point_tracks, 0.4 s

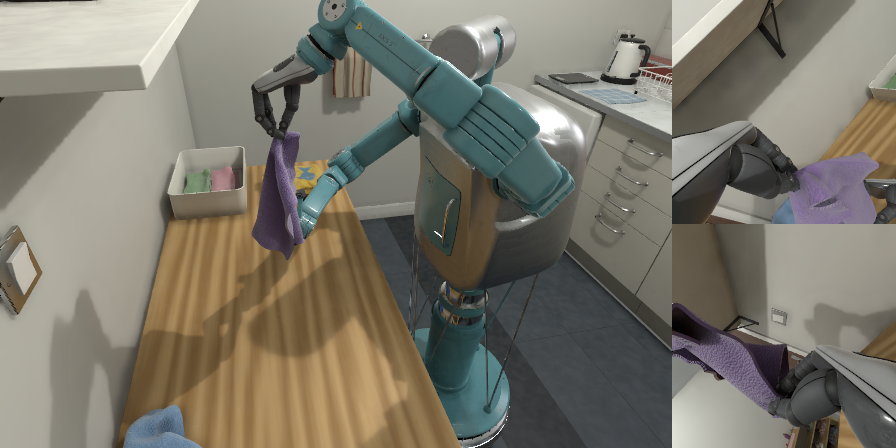R -90 26 895, 49 4 -87, -84 30 -46, 0, tips 16 38 125, 22 49 125, 3 45 124. L -106 -165 739, -9 83 56, 100 5 8, 0, tips 15 -38 125, 22 -51 126, 5 -40 121. Base. Camera 772, 0 -83 -56
0: (273.1, 231.8, 1.000)
1: (297.3, 233.7, 0.900)
2: (289.1, 236.6, 0.891)
3: (0.016, 0.038, 0.125)
4: (0.022, 0.049, 0.125)
5: (0.003, 0.045, 0.124)
10: (276.0, 59.9, 0.673)
11: (280.9, 130.8, 0.740)
12: (269.6, 130.0, 0.739)
13: (0.015, -0.038, 0.125)
14: (0.022, -0.051, 0.126)
15: (0.005, -0.040, 0.121)
base: (0.000, 0.000, 0.000)

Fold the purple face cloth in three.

0: (273.1, 231.8, 1.000)
1: (297.4, 233.7, 0.900)
2: (289.1, 236.7, 0.891)
3: (0.021, 0.078, 0.102)
4: (0.017, 0.021, 0.108)
5: (0.006, 0.035, 0.117)
10: (276.1, 59.8, 0.673)
11: (280.9, 130.7, 0.740)
12: (269.6, 129.9, 0.739)
13: (0.022, -0.081, 0.101)
14: (0.017, -0.021, 0.109)
15: (0.005, -0.036, 0.118)
